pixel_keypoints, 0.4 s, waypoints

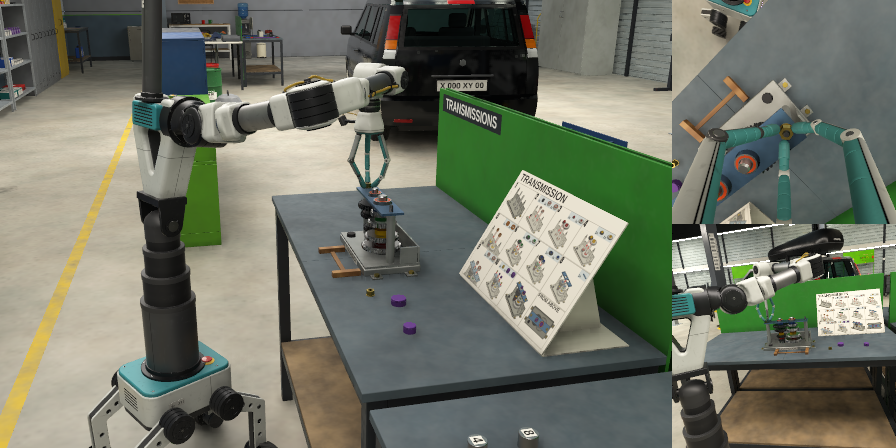R 90 -113 1888, 0 95 32, 85 -16 50, 18, tips 0 -13 200, 15 10 200, -13 8 199. Base. Camera 665, 0 -95 -32

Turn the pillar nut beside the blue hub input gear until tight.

R532375500526440501535437499t500501500i501500500m507495500 B500500500
